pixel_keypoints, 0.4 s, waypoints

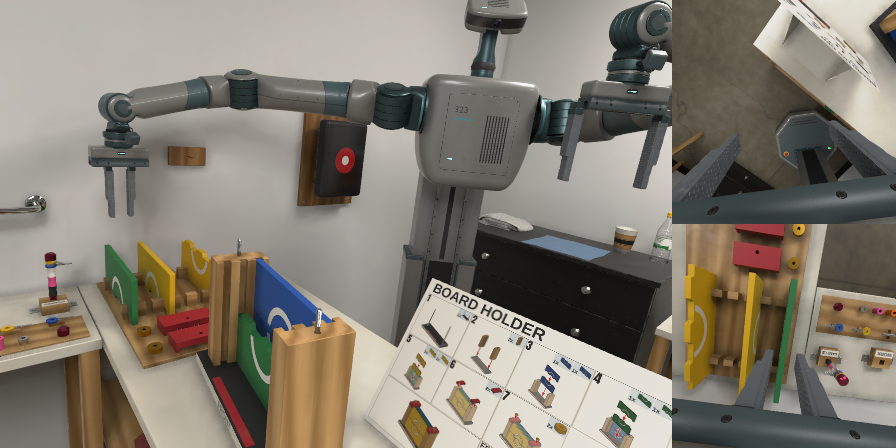R -553 -32 1074, -9 97 24, -78 8 -63, 32. L 493 -85 772, -10 97 24, -99 -11 4, 128. Base. Camera 551, 10 -97 -24

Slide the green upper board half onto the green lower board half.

R282480538295543537273547538 L780331500 B500500500
